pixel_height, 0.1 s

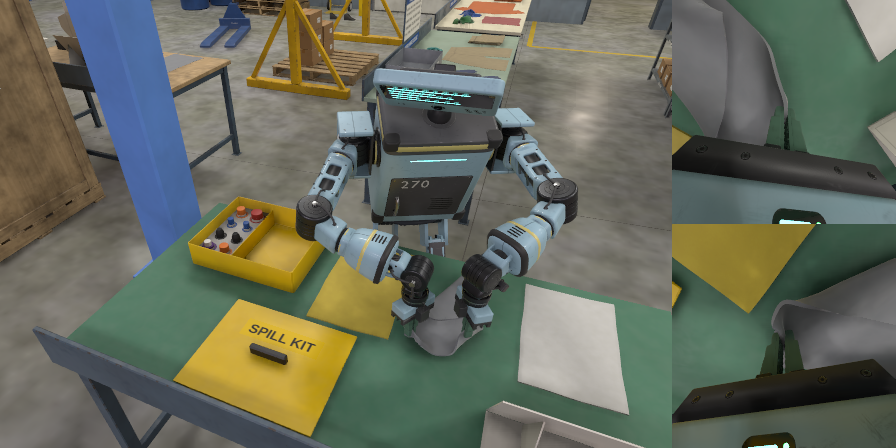R 193 952 802, 0 100 -1, 82 0 58, 5. L 339 926 775, 0 100 -1, 19 -1 -98, 3. Base. Camera 996, -1 59 81, 100 1 0

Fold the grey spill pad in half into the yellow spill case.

R410322073499501500499 L468323099499500500497 B500500500
